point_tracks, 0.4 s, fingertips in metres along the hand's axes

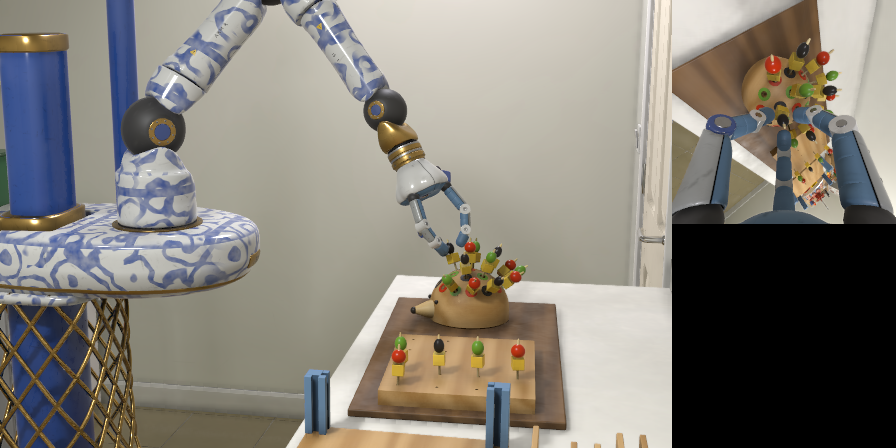R 186 34 1677, 41 90 -16, 33 -31 -89, 25, tips 0 -21 146, 18 10 146, -18 10 146. Base. Camera 503, -1 -98 -20
0: (416.6, 178.8, 1.696)
1: (441.2, 247.3, 1.697)
2: (452.8, 239.4, 1.657)
3 thumb: (0.000, -0.021, 0.146)
4 index: (0.018, 0.010, 0.146)
5 middle: (-0.018, 0.010, 0.146)
base: (0.000, 0.000, 0.000)

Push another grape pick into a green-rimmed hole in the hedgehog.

0: (410.6, 162.1, 1.685)
1: (435.4, 230.9, 1.690)
2: (446.3, 223.8, 1.649)
5 middle: (-0.018, 0.010, 0.147)
